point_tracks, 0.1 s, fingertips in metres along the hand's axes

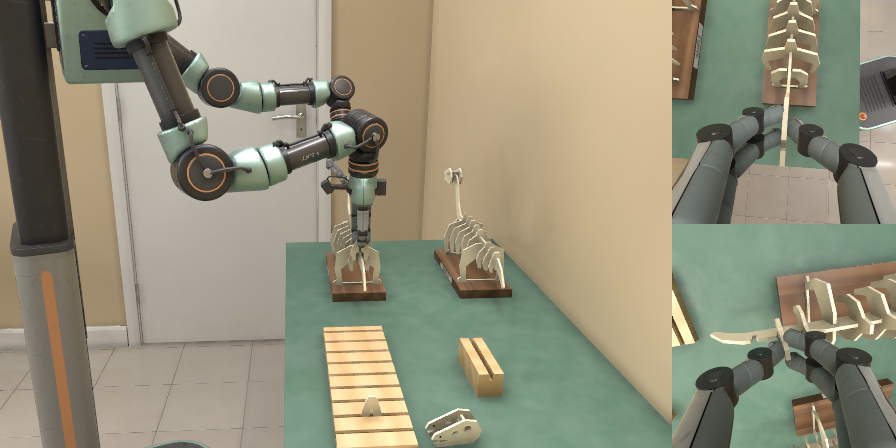R 52 31 1280, -1 89 46, 0 -46 89, 0, tips 0 -7 145, 12 8 147, -12 8 146. L 30 -117 1577, 9 98 -20, -99 8 -7, 0, tips 0 9 144, 12 -7 146, -12 -7 146. Base. Camera 568, 1 -95 -30
0: (361.8, 184.6, 1.225)
1: (360.5, 240.2, 1.271)
2: (360.1, 235.6, 1.289)
3 thumb: (0.000, -0.007, 0.145)
4 index: (0.012, 0.008, 0.147)
5 middle: (-0.012, 0.008, 0.146)
10: (342.2, 132.7, 1.601)
11: (342.7, 177.5, 1.576)
12: (350.5, 177.0, 1.578)
13 thumb: (0.000, 0.009, 0.144)
14 index: (0.012, -0.007, 0.146)
15 middle: (-0.012, -0.007, 0.146)
base: (0.000, 0.000, 0.000)

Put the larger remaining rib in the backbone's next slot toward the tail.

0: (361.7, 188.8, 1.224)
1: (360.2, 243.7, 1.272)
2: (360.1, 238.9, 1.290)
3 thumb: (0.000, 0.008, 0.138)
4 index: (0.012, -0.005, 0.142)
5 middle: (-0.012, -0.003, 0.141)
10: (342.2, 132.7, 1.601)
11: (342.6, 177.5, 1.576)
12: (350.4, 177.0, 1.578)
13 thumb: (0.000, -0.011, 0.135)
14 index: (0.012, 0.008, 0.139)
15 middle: (-0.012, 0.008, 0.139)
